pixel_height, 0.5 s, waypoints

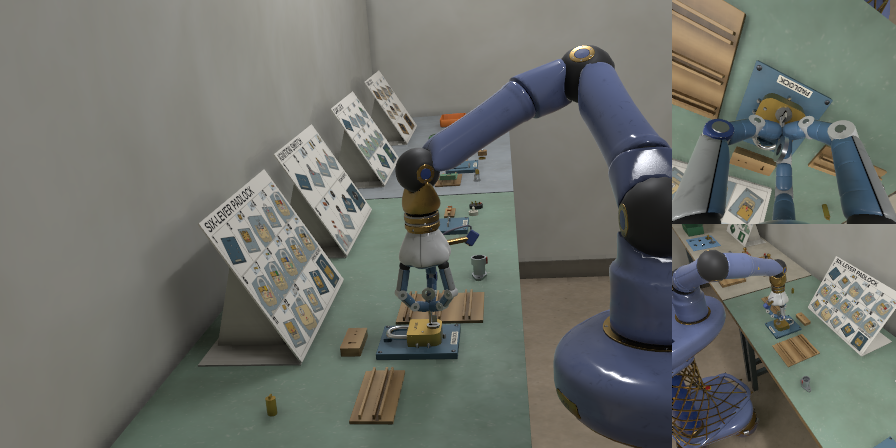R 109 548 1362, 1 100 2, -24 2 -97, 2, tips 0 -12 132, 6 3 133, -7 4 133. Base. Camera 617, -3 27 96, 99 10 0

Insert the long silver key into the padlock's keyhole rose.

R429312062500500500498t500504498i492499495m506496495 B500500500
